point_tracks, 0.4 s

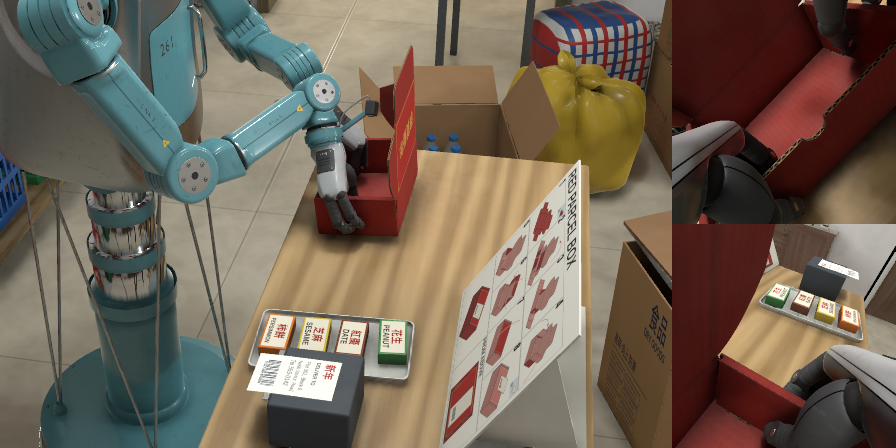R 36 -8 1788, 41 75 52, -22 64 -74, 4, tips 16 39 122, 22 57 124, 4 59 124. L 8 -89 1946, -11 81 57, -96 -24 17, 0, tips 16 -40 123, 21 -54 124, 4 -54 123. Base. Camera 1020, 0 -83 -55
0: (326.9, 164.0, 1.725)
1: (357.5, 213.9, 1.797)
2: (354.6, 222.8, 1.780)
3: (0.016, 0.039, 0.122)
4: (0.022, 0.057, 0.124)
5: (0.004, 0.059, 0.124)
10: (346.3, 119.3, 1.877)
11: (333.9, 174.0, 1.948)
12: (344.2, 176.5, 1.944)
13: (0.016, -0.040, 0.123)
14: (0.021, -0.054, 0.124)
15: (0.004, -0.054, 0.123)
base: (0.000, 0.000, 0.000)

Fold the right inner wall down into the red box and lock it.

0: (327.3, 164.1, 1.725)
1: (357.7, 213.6, 1.798)
2: (354.7, 223.0, 1.779)
3: (0.017, 0.038, 0.122)
4: (0.022, 0.059, 0.124)
5: (0.004, 0.060, 0.124)
10: (345.1, 123.4, 1.883)
11: (331.9, 177.2, 1.954)
12: (342.1, 179.9, 1.951)
13: (0.017, -0.051, 0.119)
14: (0.020, -0.047, 0.121)
15: (0.004, -0.052, 0.122)
